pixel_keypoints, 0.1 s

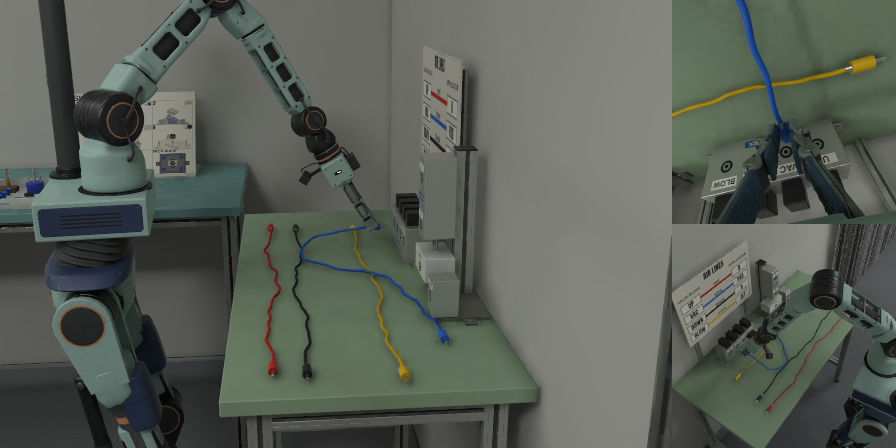R 80 -8 1903, 51 81 28, -6 -29 96, 14. Base. Camera 1469, -1 -96 -29

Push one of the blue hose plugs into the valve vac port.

R509433500534496504533492497 B500500500
